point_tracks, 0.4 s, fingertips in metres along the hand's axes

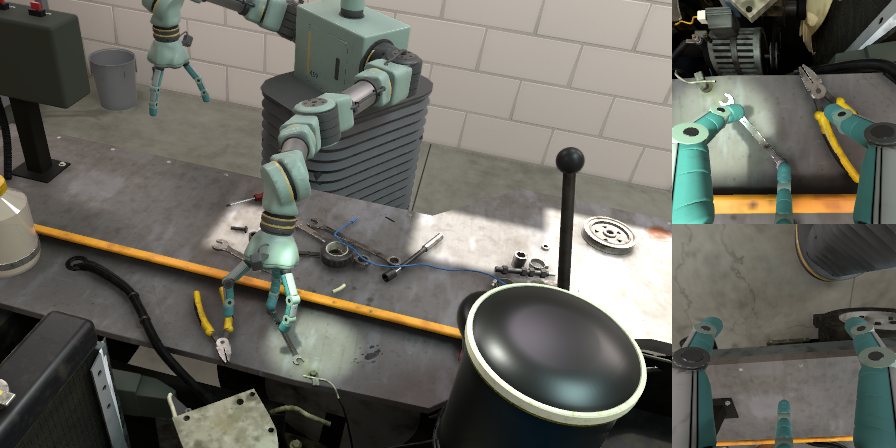R -405 -313 1488, -8 80 60, 65 50 -57, 142, tips 0 -82 147, 71 41 147, -71 41 147. L -131 156 1064, -19 96 20, -93 -11 -35, 98, tips 0 58 146, 50 -29 147, -48 -27 147. Camera 796, 9 -80 -60
0: (166.8, 49.2, 1.416)
1: (155.1, 84.1, 1.534)
2: (187.7, 109.2, 1.441)
3 thumb: (0.000, -0.082, 0.147)
4 index: (0.071, 0.041, 0.147)
5 middle: (-0.071, 0.041, 0.147)
10: (272.6, 246.4, 1.040)
11: (227.7, 309.1, 1.044)
12: (292.9, 313.2, 1.085)
13 thumb: (0.000, 0.058, 0.146)
14 index: (0.050, -0.029, 0.147)
15 middle: (-0.048, -0.027, 0.147)

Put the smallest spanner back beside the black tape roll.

0: (166.8, 49.4, 1.415)
1: (155.0, 84.2, 1.534)
2: (187.5, 109.4, 1.441)
10: (295.6, 250.8, 1.040)
11: (242.3, 301.7, 1.066)
12: (308.7, 321.5, 1.077)
15 middle: (-0.054, -0.032, 0.146)
